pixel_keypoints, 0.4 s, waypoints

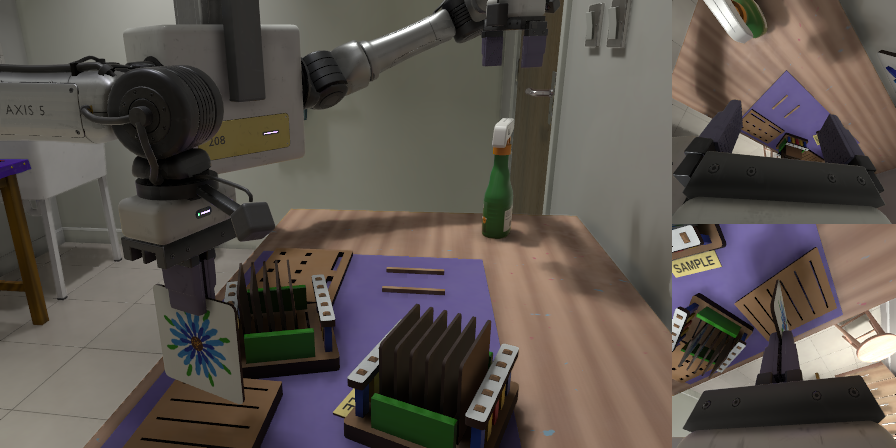R -136 68 500, 3 95 31, -51 28 -81, 2. L 313 -294 945, 3 95 32, 39 28 -88, 94. Base. Camera 413, -3 -95 -32

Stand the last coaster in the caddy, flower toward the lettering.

R417313699433471676419475697 L678148500 B500500500
